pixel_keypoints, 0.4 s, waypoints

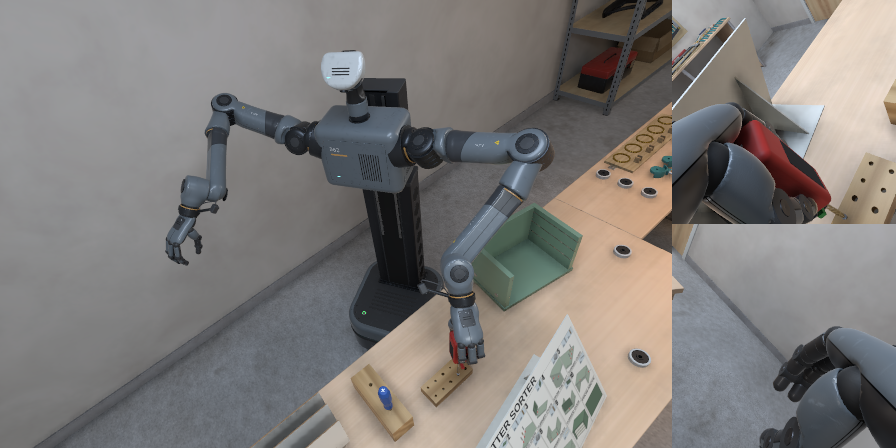R -466 101 1256, 11 77 63, -64 54 -55, 37, tips 16 20 123, 26 73 124, 6 73 125, -15 73 121. L 325 324 1018, 18 70 69, -10 -68 72, 35, tips 26 -22 123, 26 -73 125, 6 -73 124, -14 -66 121. Base. Camera 1187, -20 -69 -69

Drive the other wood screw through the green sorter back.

R341503500361539498349552502t500500500i500501501m500500500r500501500 L626632462621661460626681470t502454479i497532489m500516494 B500500500
